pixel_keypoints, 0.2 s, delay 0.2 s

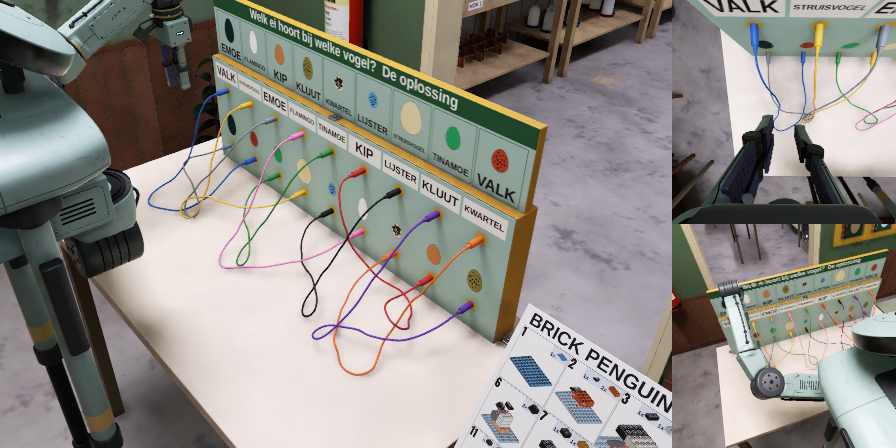R -360 -336 1550, 4 79 61, 65 44 -62, 27. Base. Camera 922, 0 -82 -58

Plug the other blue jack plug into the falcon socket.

R320209479326282479336291479 B500500500
